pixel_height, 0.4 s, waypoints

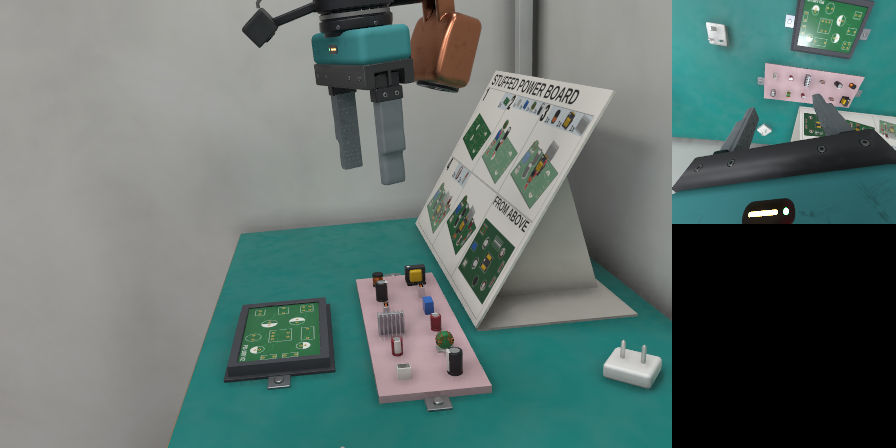R 23 117 569, 4 100 2, -40 0 92, 77. Camera 344, -2 29 96, 100 8 0

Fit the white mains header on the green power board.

R385254138510523466444
